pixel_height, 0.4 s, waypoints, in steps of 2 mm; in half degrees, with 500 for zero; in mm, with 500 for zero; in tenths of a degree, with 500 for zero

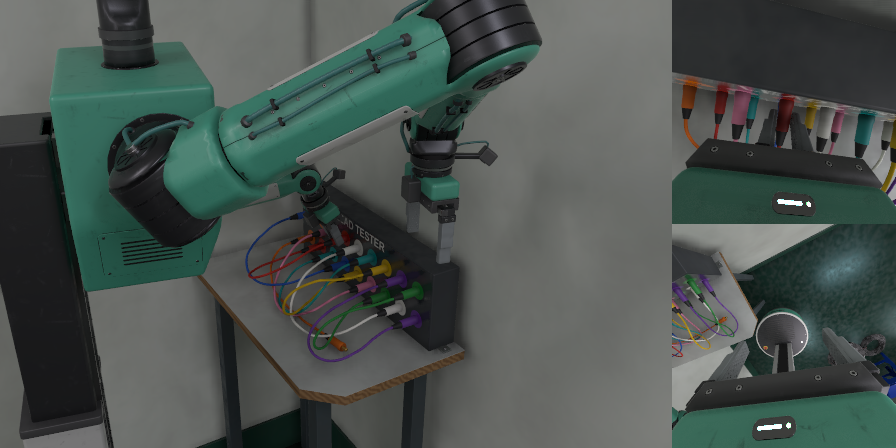R 151 518 1049, 0 100 0, 31 0 -95, 110. L -2 796 1621, 36 91 22, 52 0 -85, 20. Base. Camera 1738, 0 42 91, 100 0 0

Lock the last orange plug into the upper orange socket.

R426239610 L335237471500500499523 B500500500
